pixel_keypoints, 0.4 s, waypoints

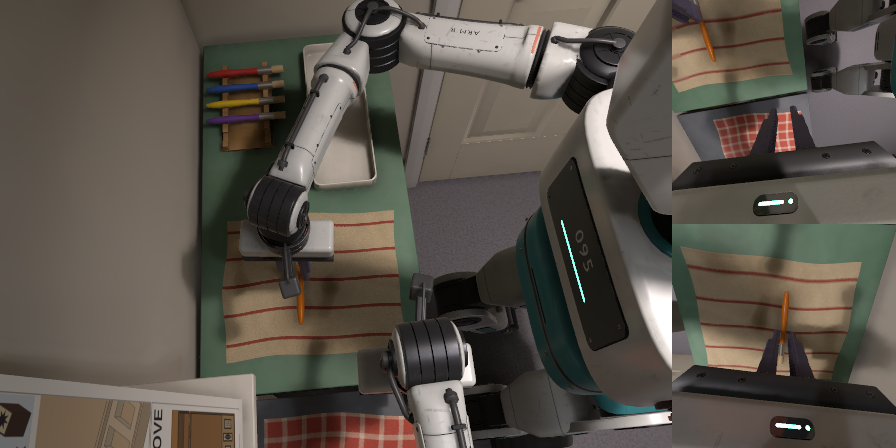R -64 79 892, 2 39 92, -100 0 3, 16. L 93 222 752, 3 38 92, 100 -6 0, 24. Base. Camera 1674, -3 -38 -92

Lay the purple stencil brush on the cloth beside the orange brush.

R441477504461525501439515506 L574719500581734500550737500 B500500500
